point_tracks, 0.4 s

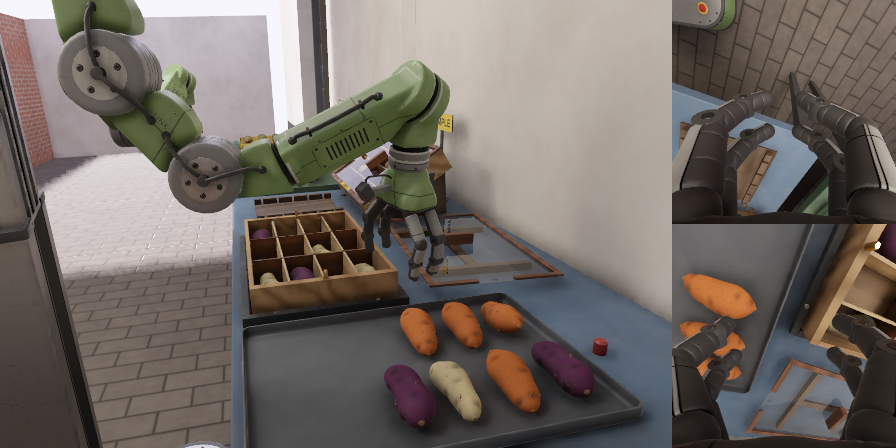R 102 51 754, -3 91 40, -57 -35 75, 90, tips 18 -53 146, 18 53 146, -18 53 147, -18 -53 147. L -433 -164 1395, 4 95 30, -55 -23 80, 19, tips 19 17 146, 18 -17 146, -18 -17 146, -18 16 147. Base. Camera 398, -4 -95 -31
0: (405.3, 184.1, 0.706)
1: (422.4, 268.8, 0.714)
2: (376.8, 241.6, 0.795)
3: (0.018, -0.053, 0.146)
4: (0.018, 0.053, 0.146)
5: (-0.018, 0.053, 0.147)
6: (-0.018, -0.053, 0.147)
10: (184.4, 127.6, 1.359)
11: (188.2, 167.4, 1.411)
12: (192.1, 169.2, 1.380)
13: (0.019, 0.017, 0.146)
14: (0.018, -0.017, 0.146)
15: (-0.018, -0.017, 0.146)
16: (-0.018, 0.016, 0.147)
base: (0.000, 0.000, 0.000)

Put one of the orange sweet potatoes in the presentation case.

0: (419.1, 202.2, 0.650)
1: (429.6, 295.7, 0.655)
2: (397.7, 257.9, 0.750)
10: (184.5, 127.6, 1.359)
11: (188.2, 167.4, 1.411)
12: (192.1, 169.2, 1.380)
16: (-0.018, 0.017, 0.147)
